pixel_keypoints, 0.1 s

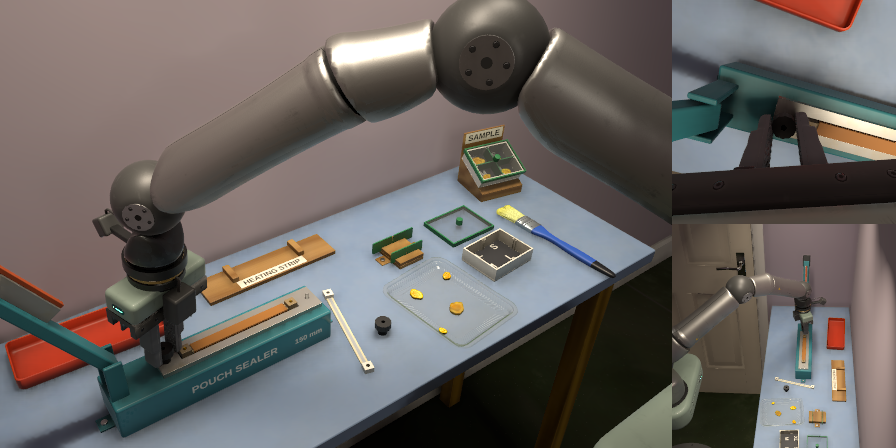R -211 152 820, -9 80 59, 56 -45 69, 22. Camera 685, 1 -81 -58

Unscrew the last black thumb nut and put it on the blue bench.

R321573499325697503332670497
